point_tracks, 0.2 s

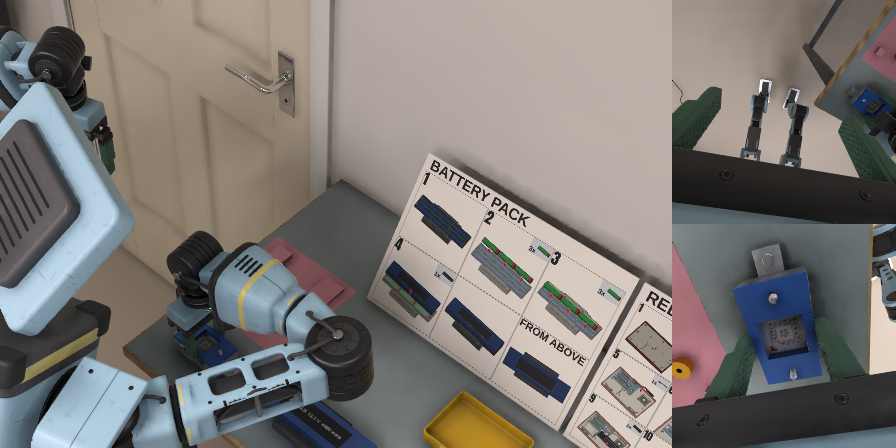R -225 199 1929, -2 69 73, -67 54 -52, 56. L -427 -112 1853, -2 68 73, 91 32 -27, 110. Base. Camera 2437, 2 -68 -73
0: (199.0, 293.9, 1.841)
1: (219.9, 325.6, 1.948)
2: (187.9, 351.5, 1.909)
10: (65.3, 99.9, 1.765)
11: (110.4, 167.1, 1.835)
12: (44.0, 143.6, 1.871)
base: (0.000, 0.000, 0.000)

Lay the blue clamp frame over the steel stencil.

0: (199.0, 294.8, 1.843)
1: (223.0, 323.8, 1.954)
2: (184.8, 354.8, 1.907)
